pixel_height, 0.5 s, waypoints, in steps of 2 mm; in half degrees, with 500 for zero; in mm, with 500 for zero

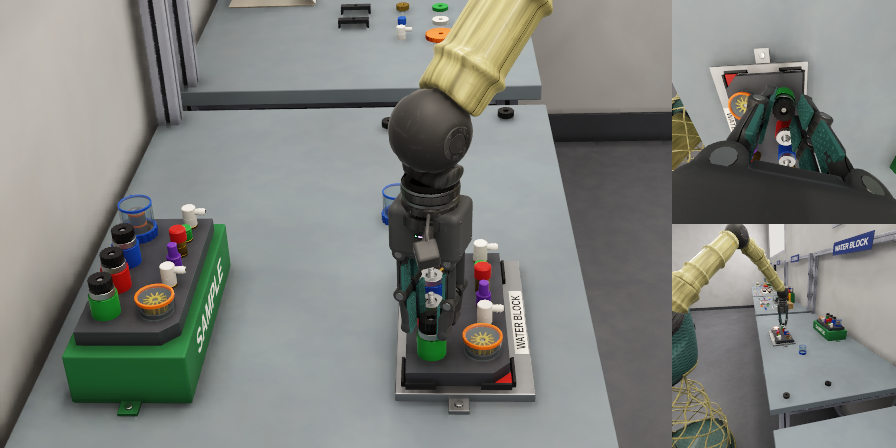R 68 734 1002, -1 100 0, -91 -1 41, 29. Camera 1684, -3 52 85, 100 5 0

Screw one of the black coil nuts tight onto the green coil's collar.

R430311475500373500501
